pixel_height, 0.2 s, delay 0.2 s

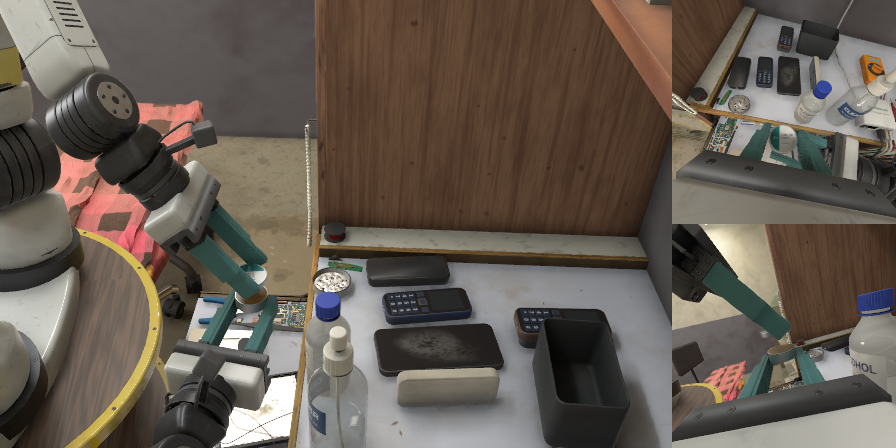R -106 631 673, 24 0 97, 97 0 -24, 40. L -105 576 675, 60 80 -5, -9 0 -100, 45. Camera 834, 0 60 80, 100 0 0

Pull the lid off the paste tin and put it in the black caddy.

R251304203500500500490 L279262267500500502490
